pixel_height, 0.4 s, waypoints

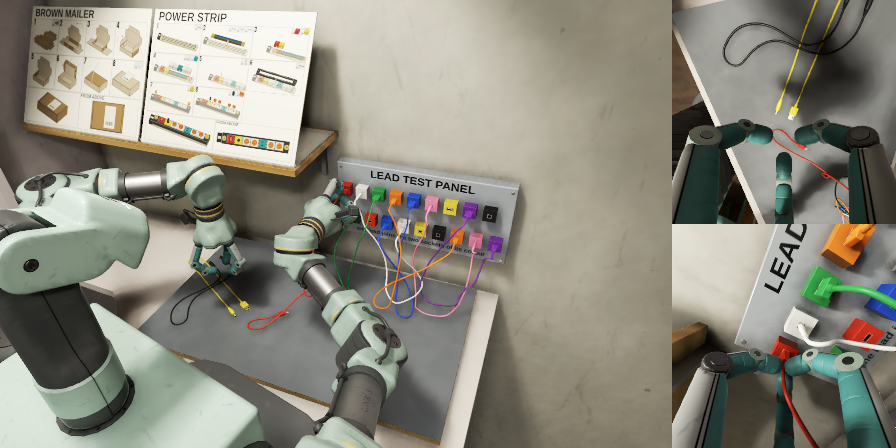R -17 550 940, 41 0 91, -6 100 3, 6, tips 0 -11 131, 9 5 129, -10 6 131. L -292 657 806, 0 100 0, 5 0 100, 27, tips 0 21 132, 19 -11 133, -19 -11 133. Base. Camera 799, -3 56 83, 100 6 0

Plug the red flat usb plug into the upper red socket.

R339195252500500500518t500492502i511506505m494503501 L223269142500500500501t500499499i500500500m500500500 B500499500
